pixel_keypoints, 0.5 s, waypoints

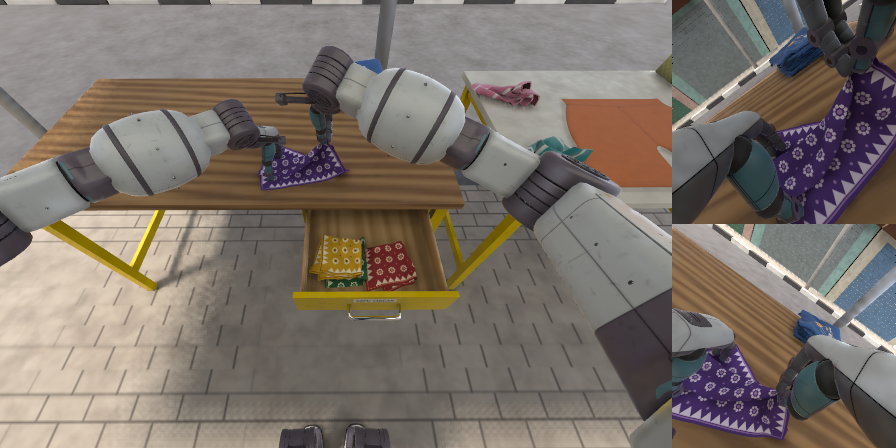R -37 -242 747, 0 57 82, -4 -82 57, 0, tips 22 56 150, 29 68 153, 5 69 153. L -198 -190 833, -1 56 83, -5 83 -56, 84, tips 21 -6 154, 30 -110 155, 6 -110 154. Base. Head 0 56. Camera 1408, 0 -56 -83

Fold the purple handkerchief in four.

R484311499t503515493i500487494m501495498 L429363506434430502440393508t500500500i500500500m500499500 B500500500 E500500
